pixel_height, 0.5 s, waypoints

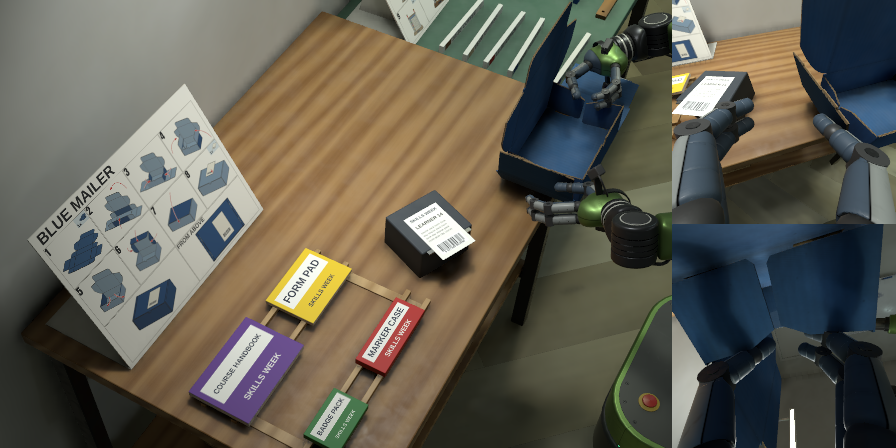R 509 1363 1496, -50 11 -86, 85 -14 -51, 27, tips 0 -18 143, 12 30 147, -12 23 146. L 380 1318 1179, -66 42 63, 73 15 66, 66, tips 0 42 146, 12 -41 147, -12 -41 147. Base. Camera 1444, 0 76 65, 100 0 0

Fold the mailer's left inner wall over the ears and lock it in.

R584099072500500501506t500493502i500497500m500501500 L547186132501503494501t500500500i500500500m500500500 B500499500
